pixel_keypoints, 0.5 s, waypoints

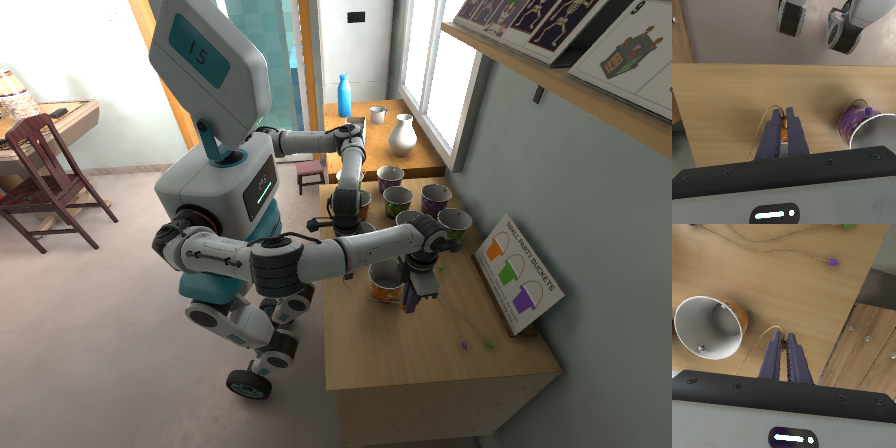R 188 211 775, 2 74 67, 18 66 -73, 10. L 33 141 864, 4 74 67, -22 -65 73, 10. Base. Camera 799, -4 -74 -67

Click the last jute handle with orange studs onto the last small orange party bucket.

R587555544581594534580604545 L517534486517573483516581491 B500500500
